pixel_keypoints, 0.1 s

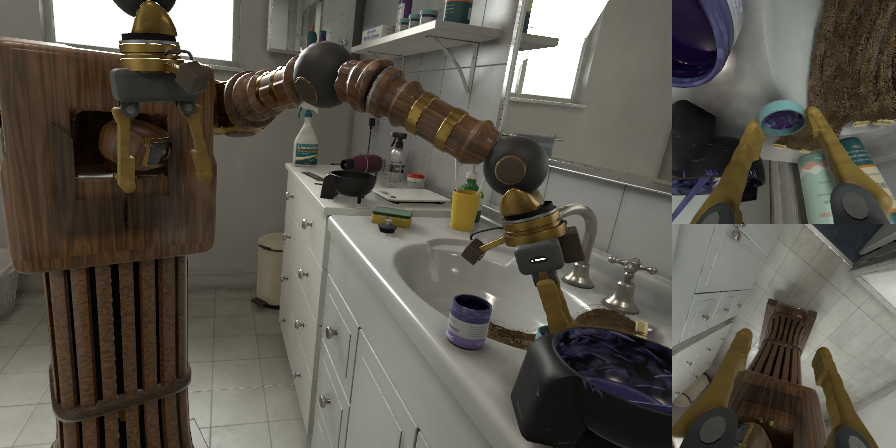R -209 -62 536, 0 94 33, -83 18 -53, 76. L 277 130 532, 31 95 7, 43 -20 88, 53. Camera 285, 9 -96 -27

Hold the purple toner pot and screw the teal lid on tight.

R303276465377407486302448501 L694446504703579506708601512
